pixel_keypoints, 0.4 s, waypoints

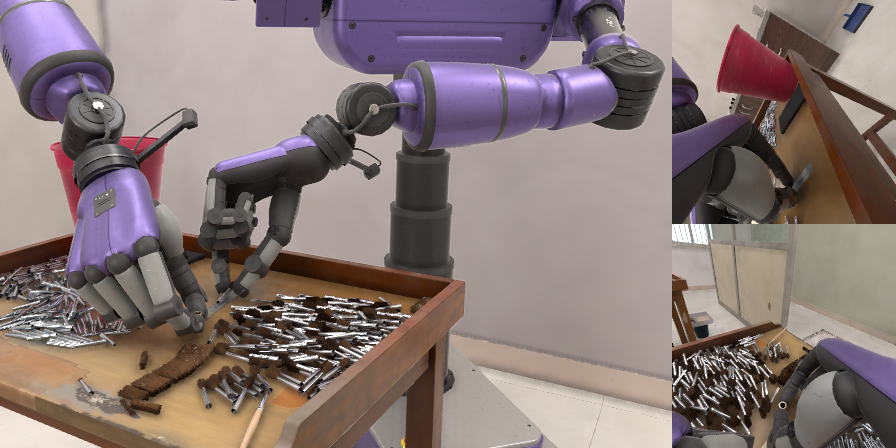R -188 138 902, 48 84 24, 3 25 -97, 0, tips 30 62 196, 32 98 198, 11 79 110, -17 75 98, -38 74 89. L -158 86 1032, -22 95 -22, 95 16 -25, 0, tips 24 -67 217, 28 -97 220, 11 -77 118, -17 -73 104, -38 -71 94. Camera 367, 0 -97 -25

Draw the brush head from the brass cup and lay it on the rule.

R314542500363646502361657498t500505499i500496498m500500500r499500500l501500500 L417477499406588499390582501t502511500i499493499m500503507r500502508l500500505
